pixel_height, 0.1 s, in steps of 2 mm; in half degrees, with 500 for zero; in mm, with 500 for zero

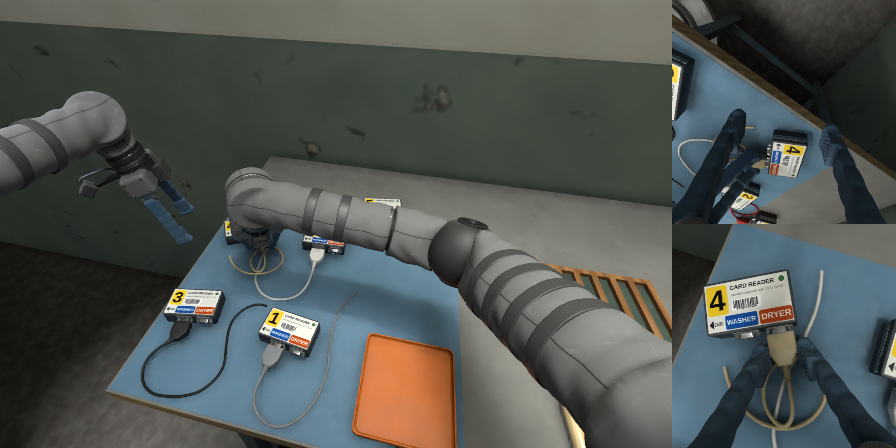R -173 554 528, -15 88 45, 96 2 29, 30. L -333 492 529, 25 97 6, -27 1 96, 84. Camera 1432, 0 68 73, 100 0 0

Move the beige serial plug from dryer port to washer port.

R262247436504488499471 L208221462501500500500
